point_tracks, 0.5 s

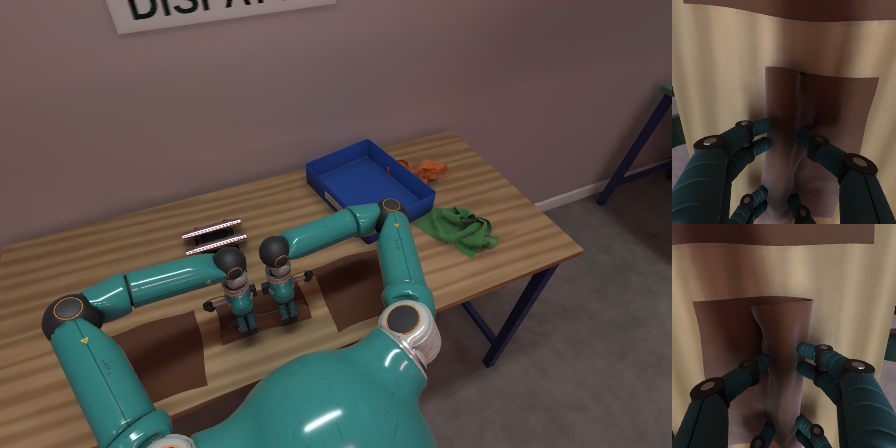R -135 229 1088, 1 71 70, 39 65 -66, 27, tips 0 -23 145, 12 22 146, -12 21 147. L -231 253 1059, 0 71 70, -40 -64 66, 27, tips 0 23 145, 12 -21 146, -12 -21 147. Base. Camera 977, 1 -69 -72
0: (279.3, 281.8, 1.004)
1: (281.2, 302.7, 1.103)
2: (286.7, 316.6, 1.072)
3: (0.000, -0.023, 0.145)
4: (0.012, 0.022, 0.146)
5: (-0.012, 0.021, 0.147)
10: (237.5, 293.5, 0.975)
11: (243.1, 314.0, 1.075)
12: (247.7, 328.6, 1.044)
13: (0.000, 0.023, 0.145)
14: (0.012, -0.021, 0.146)
15: (-0.012, -0.021, 0.147)
base: (0.000, 0.000, 0.000)

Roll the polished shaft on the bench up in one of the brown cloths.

0: (280.1, 284.7, 1.006)
1: (281.4, 303.8, 1.108)
2: (287.2, 318.7, 1.077)
10: (238.5, 296.6, 0.979)
11: (243.5, 315.2, 1.080)
12: (248.4, 330.7, 1.049)
14: (0.012, -0.022, 0.146)
15: (-0.012, -0.022, 0.147)
